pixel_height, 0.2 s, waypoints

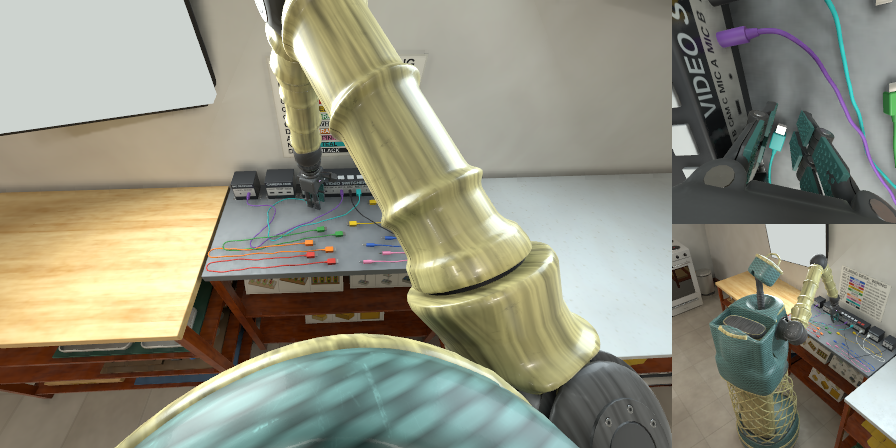R -74 674 707, 5 99 13, -38 14 -92, 29. Base. Head -24 49. Camera 702, 0 75 66, 100 0 0

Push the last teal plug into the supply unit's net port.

R315201020500500500471 B500500500 E504500
